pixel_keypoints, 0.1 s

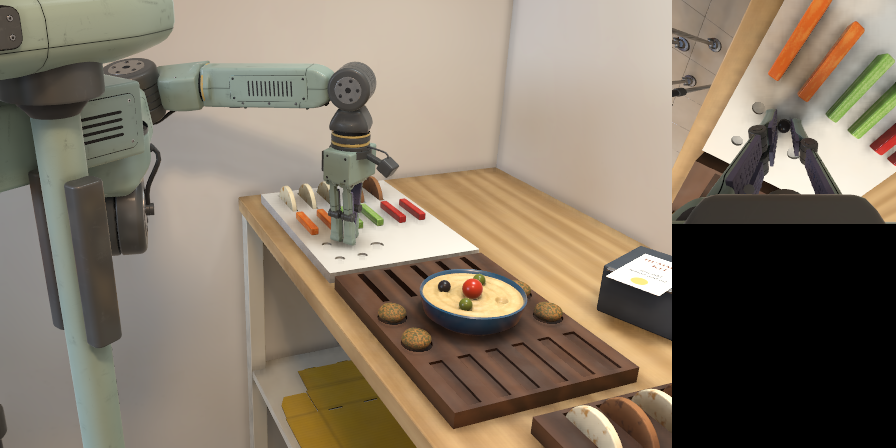R 20 10 1240, -2 93 38, 55 -31 78, 16. Base. Camera 517, 2 -93 -38

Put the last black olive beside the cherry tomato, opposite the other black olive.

R513404499506508500516499497 B500500500
